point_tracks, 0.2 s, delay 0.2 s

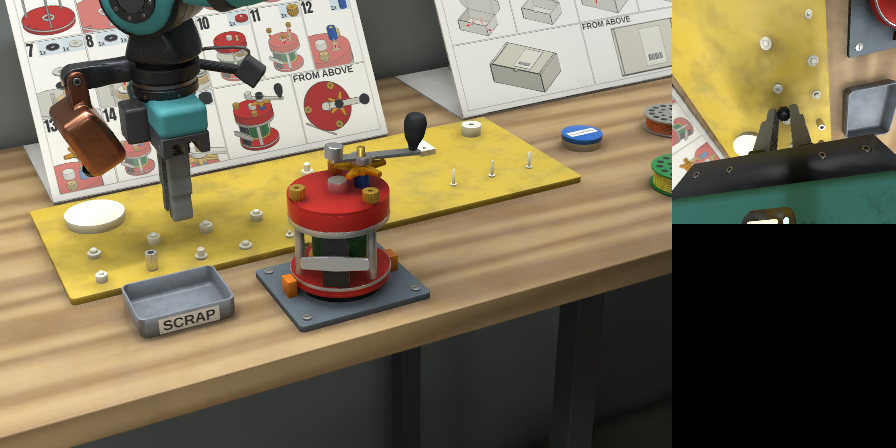R -161 -22 1084, 3 89 46, 41 40 -82, 17. Base. Camera 515, -3 -89 -45
0: (164.9, 89.8, 1.029)
1: (171.3, 194.7, 1.099)
2: (182.0, 208.9, 1.069)
base: (0.000, 0.000, 0.000)

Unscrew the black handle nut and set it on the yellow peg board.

0: (166.2, 103.0, 1.036)
1: (173.1, 207.4, 1.104)
2: (182.4, 220.0, 1.077)
